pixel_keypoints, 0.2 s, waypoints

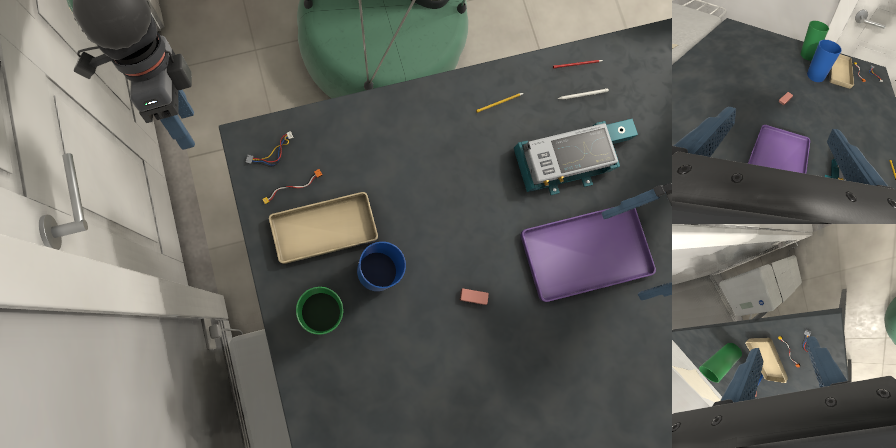R -223 -146 908, 21 52 82, -15 -82 56, 53. L 410 40 858, -78 38 50, -34 -92 17, 110. Camera 1031, 0 -16 -99

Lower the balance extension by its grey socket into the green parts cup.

R321279520359383527363334515 L872492500771478500810607500
